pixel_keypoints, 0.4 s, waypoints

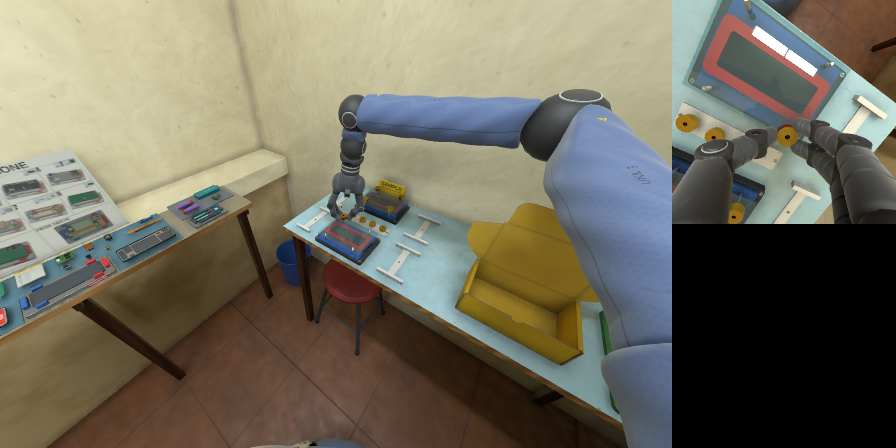R 33 -35 841, -7 76 64, -98 -16 8, 16, tips 0 -19 176, 15 19 178, -15 20 177. Base. Camera 581, 0 -76 -64

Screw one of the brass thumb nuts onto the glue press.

R509445492508488493505484503t500506498i500497499m500497499 B500500500
